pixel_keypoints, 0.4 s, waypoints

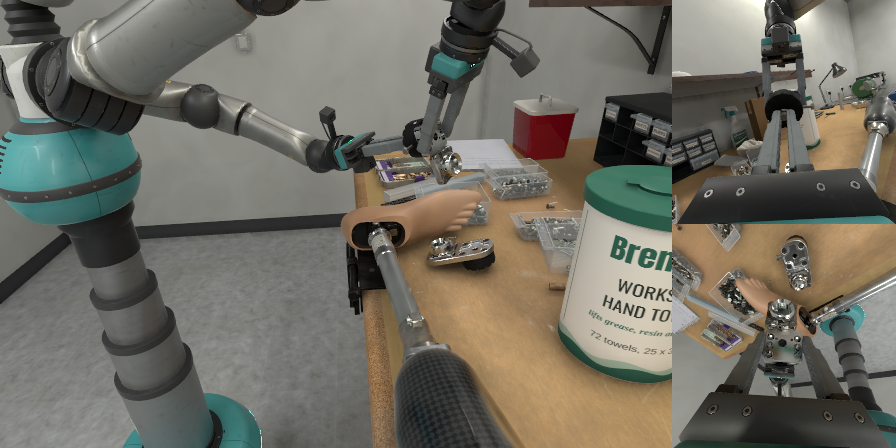R 156 -136 648, -8 66 74, -67 52 -54, 54. L 118 -138 697, 65 2 -76, -65 52 -55, 8. Camera 1311, -8 -89 -46

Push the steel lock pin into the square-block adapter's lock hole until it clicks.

R617261508604357503582381511 L516389505561381508567374502
